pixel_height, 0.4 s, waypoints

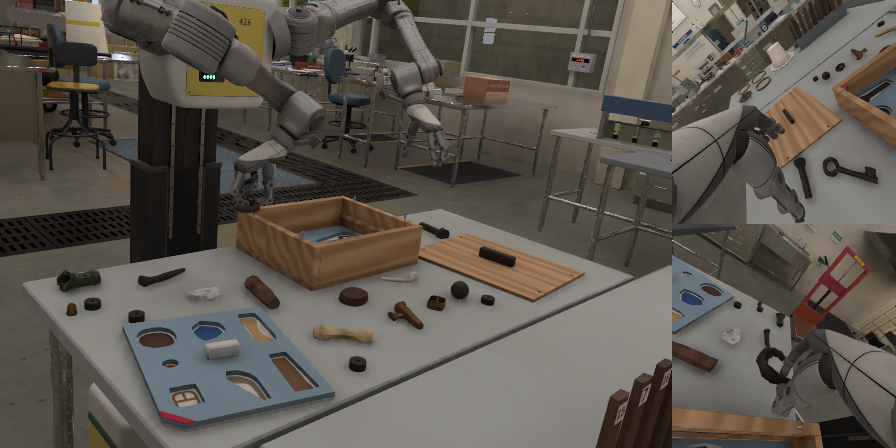R -147 385 1310, -2 100 -2, -92 -2 -39, 3, tips 18 38 121, 22 66 123, 7 48 68, -11 46 61. L 268 314 1699, 0 100 0, -66 0 75, 104, tips 9 10 133, 25 -112 135, 6 -113 135, -11 -113 131. Base. Camera 529, 3 30 95, 99 -10 0

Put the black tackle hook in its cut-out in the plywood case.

R272201148500561501497t503522491i500479489m500500500r499500500 L419157214500500500500 B500500500
